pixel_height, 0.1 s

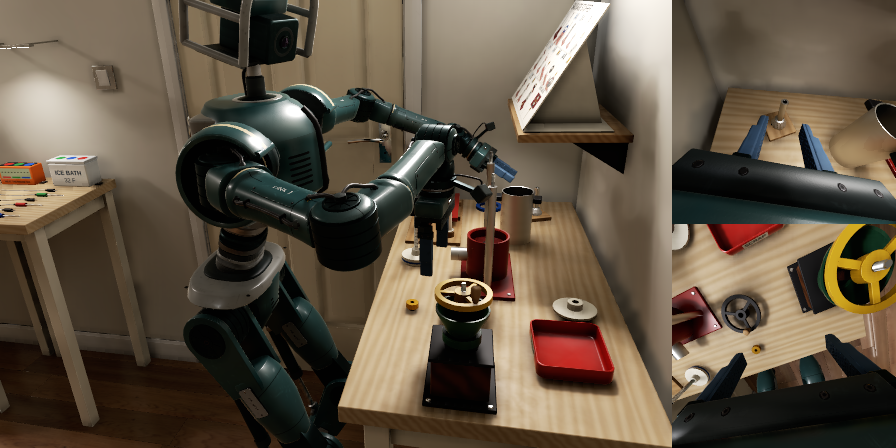R 156 440 887, 0 100 1, -39 1 -92, 110. L 488 507 1520, 77 53 -36, -43 0 -90, 44. Base. Camera 633, -2 38 92, 100 6 0

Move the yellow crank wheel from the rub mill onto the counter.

R444252218500511500500 L510174126 B500500500
